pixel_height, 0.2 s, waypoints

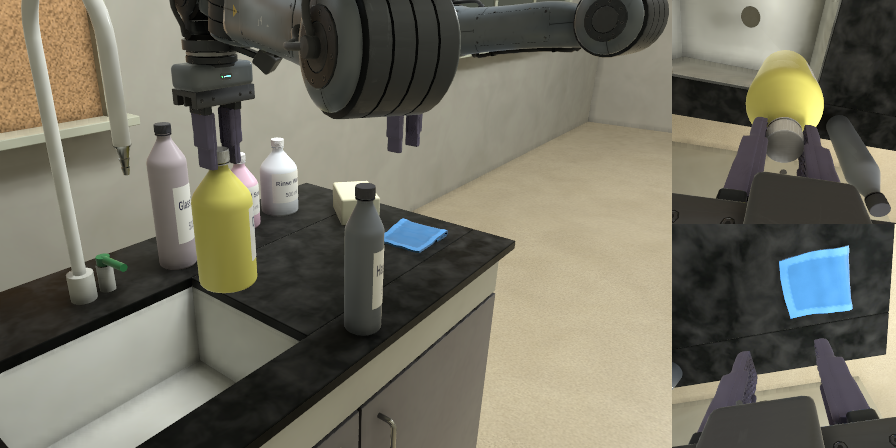R 132 274 1066, 0 100 0, 64 0 77, 51. L -156 206 729, 0 100 0, 64 0 77, 29. Base. Camera 503, 0 39 92, 100 0 0

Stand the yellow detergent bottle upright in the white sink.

R403142229 L220156295500500500471 B500500500
